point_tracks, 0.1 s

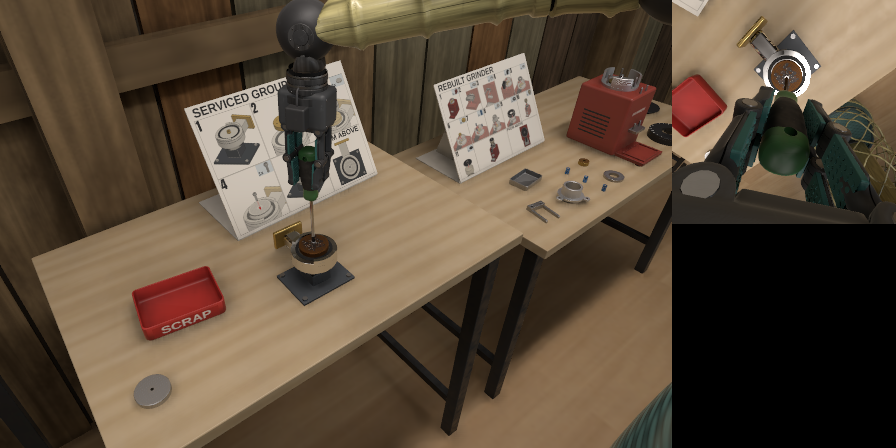R -46 -90 844, -1 82 57, 93 22 -30, 30. Camera 704, -2 -79 -62
0: (306.6, 103.0, 0.775)
1: (294.6, 167.8, 0.851)
2: (321.5, 173.3, 0.836)

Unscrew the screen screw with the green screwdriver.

0: (305.1, 103.3, 0.777)
1: (296.4, 171.4, 0.844)
2: (320.4, 170.4, 0.846)
